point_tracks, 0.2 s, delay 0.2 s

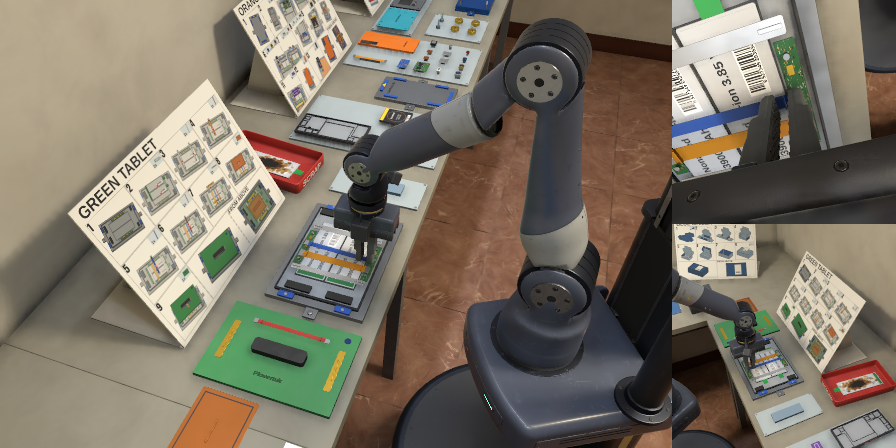R 56 59 1208, 1 74 68, 94 23 -26, 10. Camera 1673, 0 -73 -68
0: (365.9, 206.3, 1.126)
1: (356.8, 251.9, 1.211)
2: (371.9, 255.7, 1.204)

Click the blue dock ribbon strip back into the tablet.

0: (366.0, 204.3, 1.123)
1: (356.8, 250.2, 1.208)
2: (371.9, 253.9, 1.200)
